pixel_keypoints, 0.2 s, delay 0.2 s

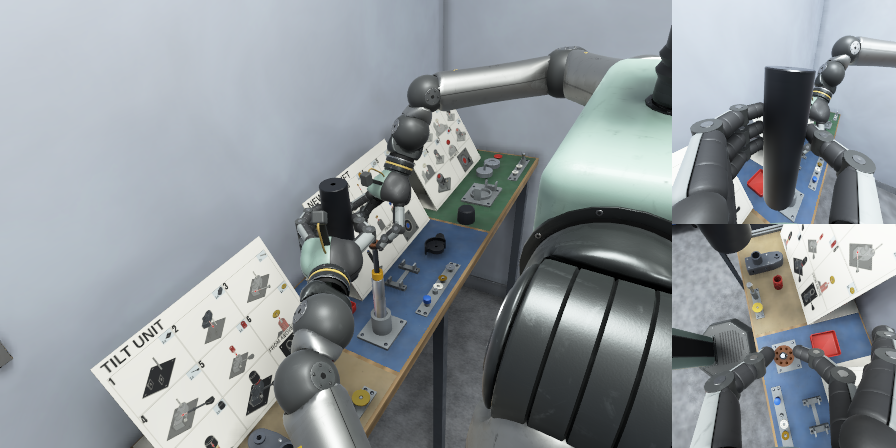R 80 32 956, -31 94 13, -71 -32 63, 20, tips 0 -20 145, 23 96 134, 0 18 147, -23 98 134. L 2 -4 759, 7 -56 83, 99 -5 -12, 42, tips 0 31 144, 23 -28 146, 0 -29 146, -23 -29 146. Base. Camera 828, -12 -83 -54

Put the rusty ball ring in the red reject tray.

R552420494538505499529499489t500502499i500501499m500497499r500499501 L494563499514493500486495498t500460482i500525491m500524493r500526491 B500500500
